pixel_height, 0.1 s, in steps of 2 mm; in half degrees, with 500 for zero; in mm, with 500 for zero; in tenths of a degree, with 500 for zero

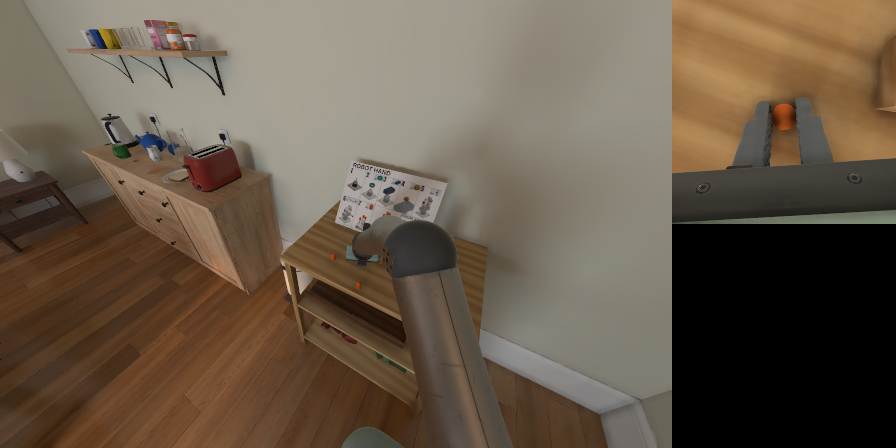R 100 669 606, 6 86 50, 99 0 -12, 18. Base. Camera 1486, 0 63 78, 100 0 0

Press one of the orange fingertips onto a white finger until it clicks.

R360259408500500500482 B500500500
